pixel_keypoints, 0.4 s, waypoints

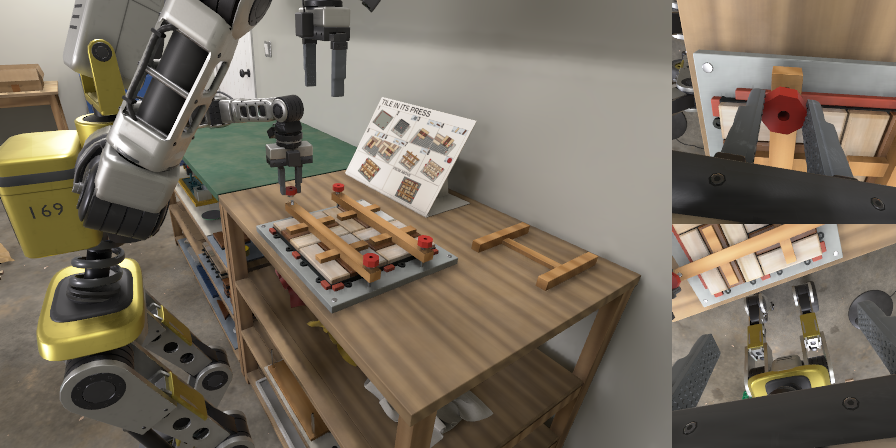R -23 -251 709, -2 89 46, 43 43 -80, 110. L -121 -93 1049, -2 89 46, 92 -16 35, 31. Base. Camera 1364, 2 -89 -46

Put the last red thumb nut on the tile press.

R486177500 L452383500462446498447450502 B500500500
